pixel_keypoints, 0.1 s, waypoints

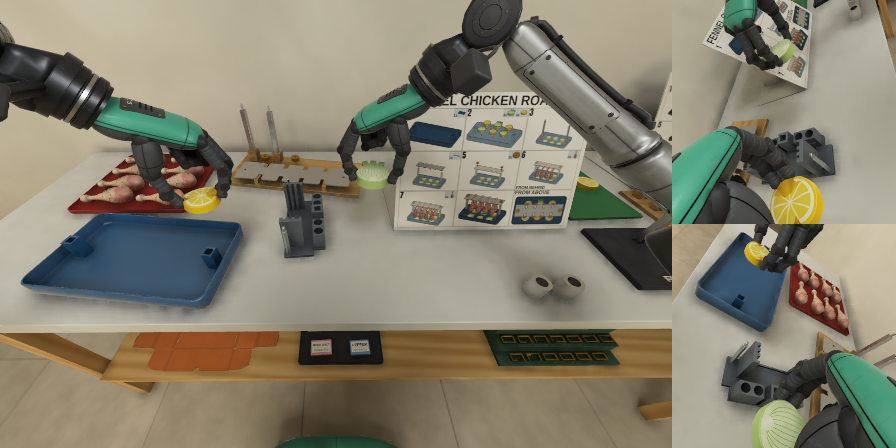R 60 -84 401, 0 71 70, -96 -20 21, 50, tips 15 13 124, 24 77 126, 6 79 125, -10 43 56, -22 42 51. L -201 -46 357, 1 70 71, -87 36 -35, 43, tips 15 -16 125, 24 -74 125, 6 -74 126, -10 -41 64, -21 -40 58. Base. Head 0 34. Camera 426, 0 -71 -71

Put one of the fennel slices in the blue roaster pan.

R544307502551427505519419498t501511499i499496499m500493498r500499500l501499500 L321327499343463503385443498t500497500i500502499m500502499r500500500l499500498 B494553500 E499500
